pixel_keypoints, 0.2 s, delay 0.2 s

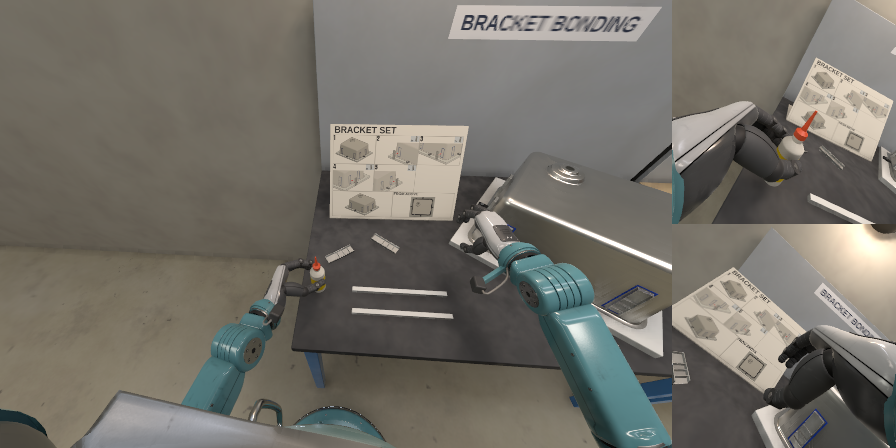R 306 21 573, -5 13 99, 1 -99 13, 47, tips 16 17 124, 21 78 126, 4 79 125. L -48 122 580, 83 -5 55, 44 67 -60, 30, tips 15 -23 124, 21 -67 126, 4 -69 126. Base. Head 10 48. Camera 1388, 0 -67 -74

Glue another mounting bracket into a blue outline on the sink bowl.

R614512617584535592578501584t500499500i500500500m500499500 L415542512470556466469537455t500492499i500506499m500504499 B500500500 E500500
